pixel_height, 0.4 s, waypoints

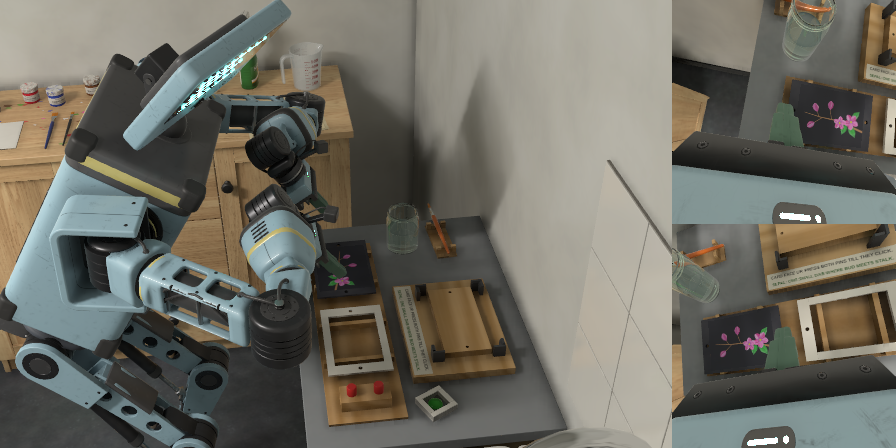R -32 1060 1313, 58 81 11, 15 3 -99, 0. L -53 1067 1521, 57 82 3, 7 -1 -100, 0. Base. Camera 1160, -2 58 81, 100 4 0

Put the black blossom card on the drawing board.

R336273093498505502500 L326213089502496501501
